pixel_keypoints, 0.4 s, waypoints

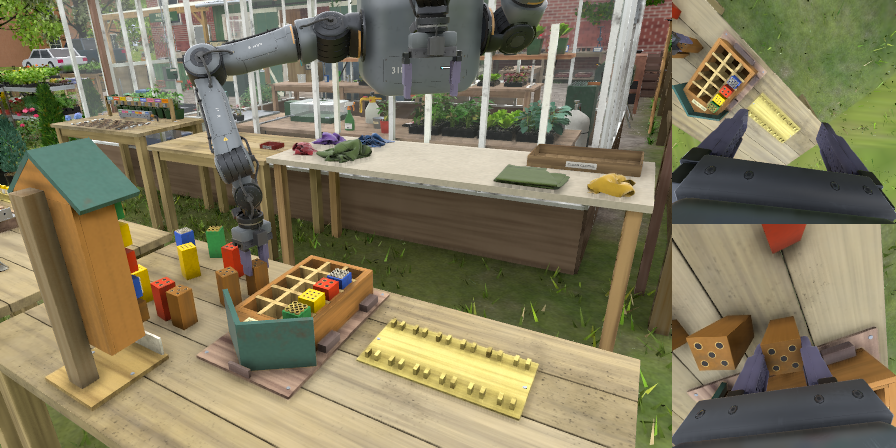R -215 115 1254, 4 92 38, 70 -30 65, 43. L 211 -296 1043, 5 92 38, 100 -6 3, 94. Base. Camera 657, -5 -92 -38

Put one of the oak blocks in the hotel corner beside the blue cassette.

R416471481413541484429530480 B500500500
